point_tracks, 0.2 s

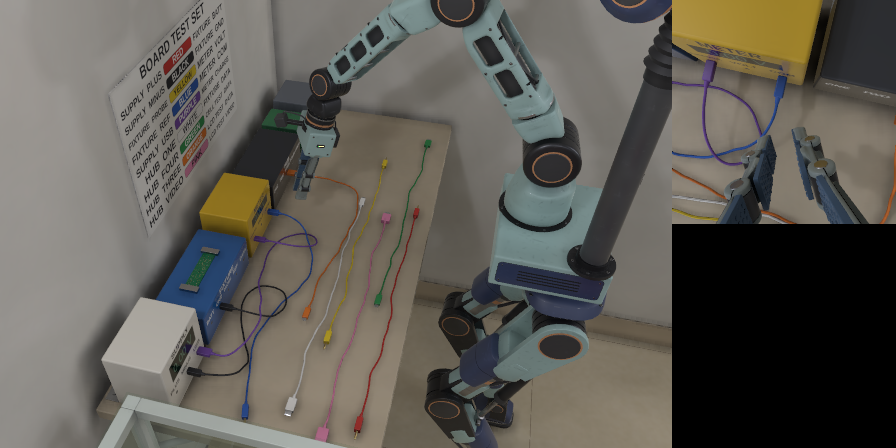R -82 -86 1499, -25 74 62, -23 -67 70, 21. Base. Camera 1074, 0 -73 -68
0: (311.7, 144.5, 1.424)
1: (301.6, 191.9, 1.484)
2: (298.2, 180.9, 1.513)
base: (0.000, 0.000, 0.000)

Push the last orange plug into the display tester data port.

0: (311.4, 156.5, 1.392)
1: (304.3, 206.0, 1.449)
2: (297.0, 195.4, 1.475)
